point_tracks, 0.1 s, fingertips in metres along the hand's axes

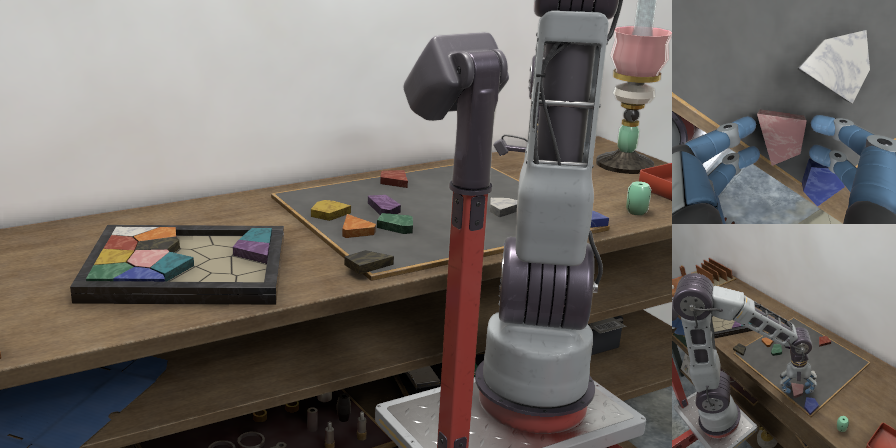R 361 -11 1600, -1 92 39, 34 -36 87, 57, tips 19 -37 137, 18 36 137, -18 36 137, -18 -36 137. Camera 620, 1 -93 -38
0: (545.0, 152.5, 1.554)
1: (535.2, 224.8, 1.567)
2: (541.5, 209.5, 1.633)
3 thumb: (0.019, -0.037, 0.137)
4 index: (0.018, 0.036, 0.137)
5 middle: (-0.018, 0.036, 0.137)
6 ring: (-0.018, -0.036, 0.137)

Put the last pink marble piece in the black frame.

0: (544.5, 157.5, 1.557)
1: (535.0, 229.0, 1.573)
2: (540.8, 214.6, 1.634)
3 thumb: (0.019, -0.035, 0.135)
4 index: (0.018, 0.031, 0.131)
5 middle: (-0.018, 0.032, 0.131)
6 ring: (-0.018, -0.031, 0.131)
